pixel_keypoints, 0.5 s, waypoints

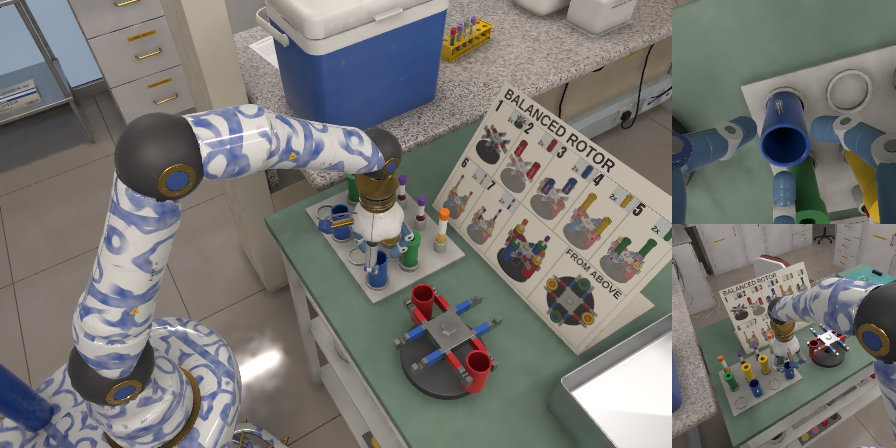R 77 59 962, 7 65 76, 27 -74 61, 46, tips 0 -31 147, 27 15 147, -27 16 146. Camera 1741, -7 -65 -76

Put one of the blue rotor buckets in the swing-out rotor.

R540485504539561512543536496t500505499i496498499m508495500
